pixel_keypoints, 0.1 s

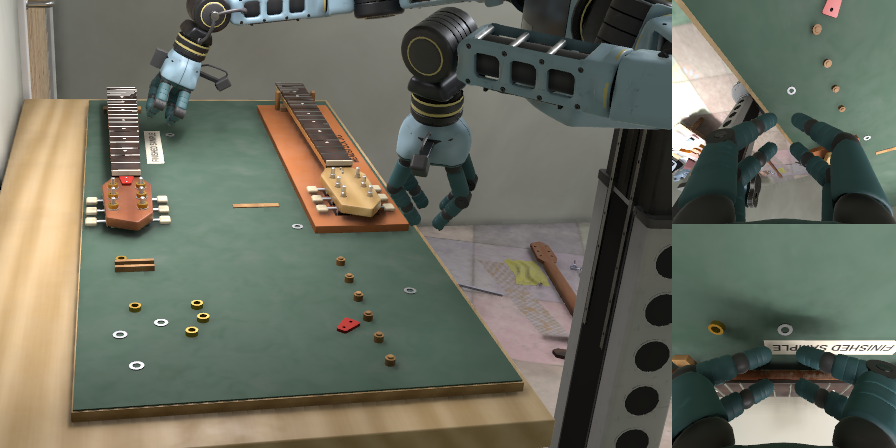R -320 -183 1702, -46 85 27, 22 41 -89, 20, tips 19 -18 109, 19 18 109, -19 18 109, -19 -18 109. L 116 -19 1173, 1 80 60, -95 -18 25, 14, tips 19 15 131, 19 -15 131, -19 -15 131, -19 15 131. Base. Camera 574, 7 -91 -40

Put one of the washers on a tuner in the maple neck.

R349263502320346503322358500t500500500i500500500m500500500r500500500 L598350500577472500608480499i500500500m500500500r500500500 B500500500
